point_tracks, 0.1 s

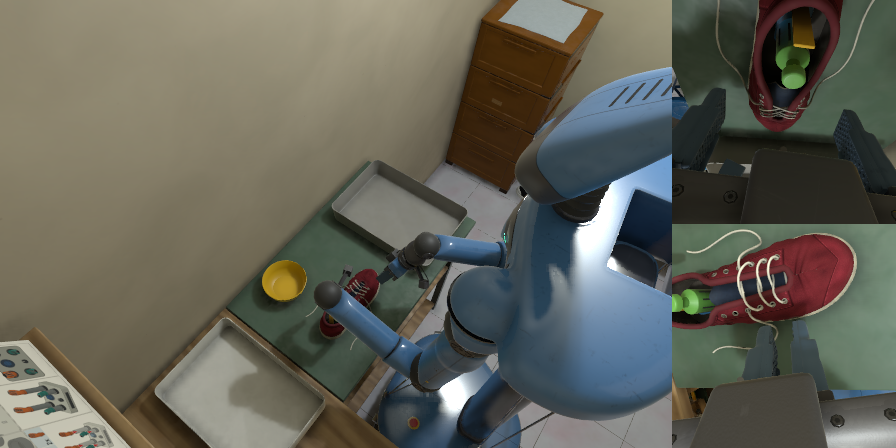R 151 169 1521, -48 48 73, 59 -44 68, 16. L 18 240 1464, 18 24 95, -78 -56 29, 94. Base. Camera 1497, -1 -56 -83
0: (404.5, 260.1, 1.433)
1: (379.5, 279.1, 1.508)
2: (385.4, 273.3, 1.533)
10: (334.0, 297.6, 1.349)
11: (326.5, 290.2, 1.480)
12: (355.7, 312.6, 1.447)
base: (0.000, 0.000, 0.000)

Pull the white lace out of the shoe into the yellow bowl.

0: (403.6, 260.3, 1.433)
1: (378.7, 279.3, 1.508)
2: (384.7, 273.5, 1.533)
10: (333.1, 298.0, 1.350)
11: (325.7, 290.6, 1.481)
12: (354.9, 313.0, 1.448)
base: (-0.001, -0.001, 0.000)
